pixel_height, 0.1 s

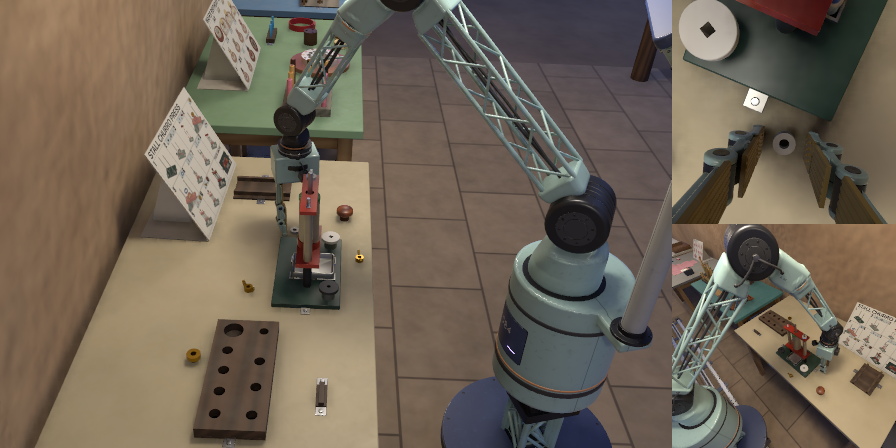R -73 1160 1655, 1 100 0, -97 0 -24, 48. Base. Camera 1185, 2 57 82, 100 -4 0

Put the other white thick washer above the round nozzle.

R294224025500500500500 B500500500
